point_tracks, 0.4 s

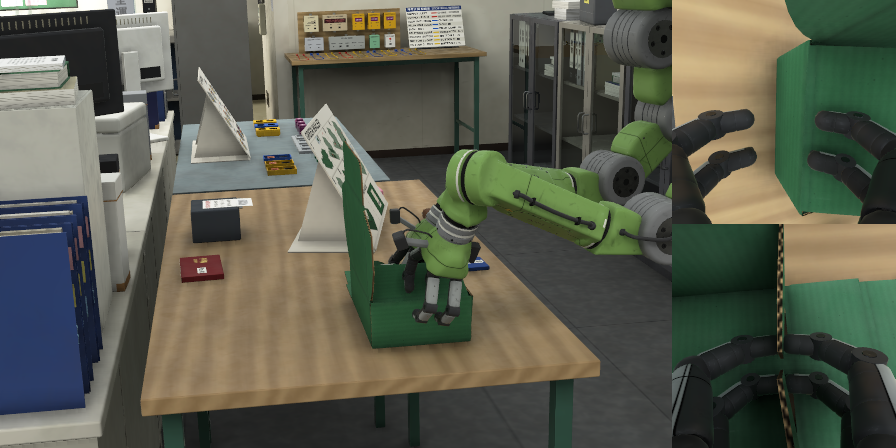R 105 126 1811, -55 82 19, -5 -26 96, 0, tips 19 -8 130, 18 6 131, -18 6 128, -18 -6 128. L 137 131 1549, -27 79 55, -12 -60 79, 47, tips 19 31 131, 18 -31 131, -18 -31 131, -18 28 128. Base. Camera 605, -4 -97 -26
0: (428.2, 238.2, 1.788)
1: (392.3, 292.4, 1.802)
2: (391.2, 288.9, 1.821)
3: (0.019, -0.008, 0.130)
4: (0.018, 0.006, 0.131)
5: (-0.018, 0.006, 0.128)
6: (-0.018, -0.006, 0.128)
10: (446.5, 247.0, 1.482)
11: (417.3, 291.8, 1.575)
12: (425.5, 319.8, 1.522)
13: (0.019, 0.031, 0.131)
14: (0.018, -0.031, 0.131)
15: (-0.018, -0.031, 0.131)
16: (-0.018, 0.028, 0.128)
base: (0.000, 0.000, 0.000)

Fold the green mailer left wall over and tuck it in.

0: (429.6, 244.5, 1.792)
1: (394.0, 298.8, 1.805)
2: (392.8, 295.2, 1.824)
3: (0.018, 0.005, 0.119)
4: (0.018, -0.017, 0.112)
5: (-0.018, -0.016, 0.113)
6: (-0.018, 0.017, 0.113)
10: (440.7, 243.3, 1.526)
11: (413.3, 290.5, 1.614)
12: (421.2, 315.9, 1.559)
13: (0.019, 0.032, 0.131)
16: (-0.018, 0.035, 0.133)
base: (0.000, 0.000, -0.001)
